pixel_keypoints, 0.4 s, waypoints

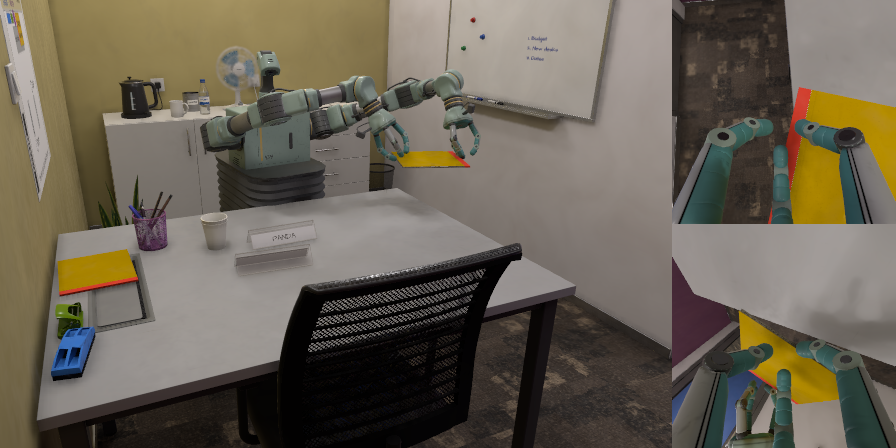R 204 -227 1721, 53 84 10, 5 -15 99, 31, tips 0 -23 146, 23 11 147, -20 11 147. L 415 -230 1735, 19 97 -13, -68 3 -74, 30, tips 0 23 147, 20 -11 147, -18 -15 146. Base. Camera 625, 0 -93 -36

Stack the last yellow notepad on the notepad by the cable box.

R545341506565389510565389501t500500500i479501493m500500500 L619336502622387500631389504t500500500i500500500m484520499 B500500500
